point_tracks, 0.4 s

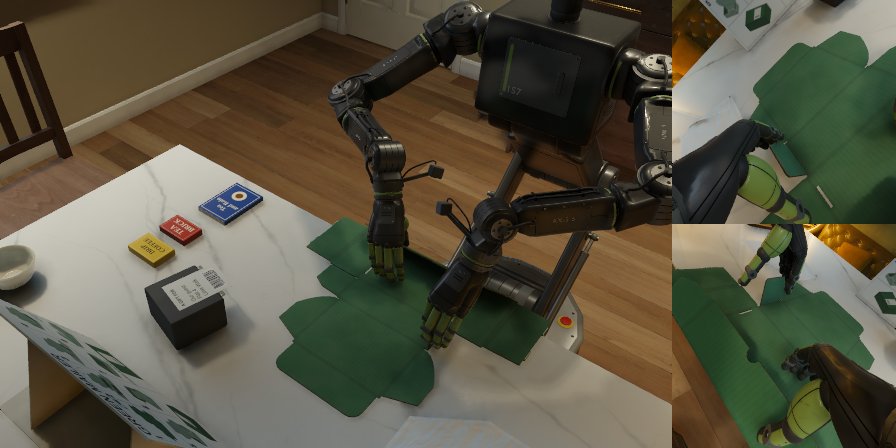R 139 76 1385, 22 72 66, -21 70 -68, 83, tips 17 -5 124, 21 92 126, 5 95 124, -12 90 121, -28 91 108. L 210 173 1218, 13 65 75, 74 -57 36, 96, tips 15 10 124, 21 -104 125, 4 -103 125, -12 -104 122, -28 -102 103. Base. Camera 1713, 1 -77 -64
0: (391.1, 217.9, 1.305)
1: (403.3, 241.1, 1.420)
2: (396.5, 276.6, 1.350)
3: (0.017, -0.005, 0.124)
4: (0.021, 0.092, 0.126)
5: (0.005, 0.095, 0.124)
6: (-0.012, 0.090, 0.121)
7: (-0.028, 0.091, 0.108)
10: (446.5, 277.5, 1.128)
11: (467.0, 296.1, 1.239)
12: (425.3, 334.4, 1.197)
13: (0.015, 0.010, 0.124)
14: (0.021, -0.104, 0.125)
15: (0.004, -0.103, 0.125)
16: (-0.012, -0.104, 0.122)
17: (-0.028, -0.102, 0.103)
base: (0.000, 0.000, 0.000)

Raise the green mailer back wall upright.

0: (390.6, 222.9, 1.315)
1: (402.7, 247.1, 1.426)
2: (396.7, 277.8, 1.367)
3: (0.015, 0.004, 0.125)
5: (0.003, 0.095, 0.125)
6: (-0.013, 0.090, 0.122)
10: (445.1, 277.0, 1.129)
11: (465.8, 295.5, 1.240)
12: (424.1, 333.8, 1.198)
14: (0.021, -0.103, 0.125)
15: (0.004, -0.104, 0.126)
